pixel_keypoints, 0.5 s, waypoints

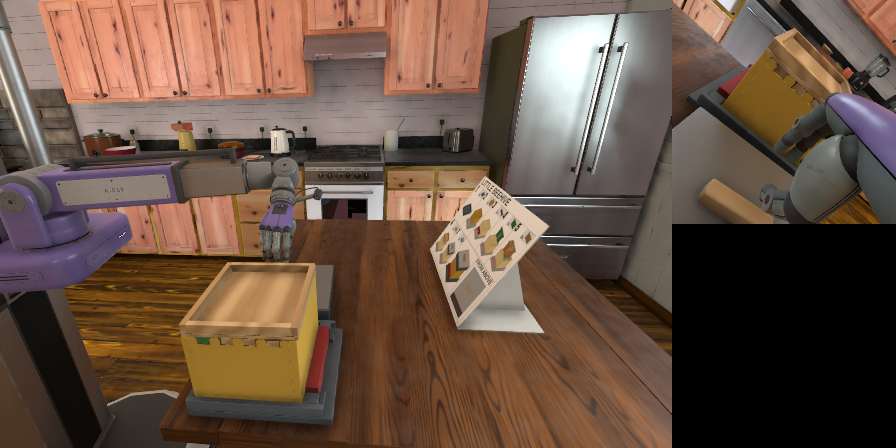R -122 83 805, 0 99 15, -4 15 -99, 33, tips 15 23 122, 21 72 123, 4 71 123, -13 72 120, -28 74 108. Base. Camera 494, -3 -93 -37

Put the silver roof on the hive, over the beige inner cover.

R450496537453562533449570544t500500500i500500500m500499500r500499500l500500500 B500500500
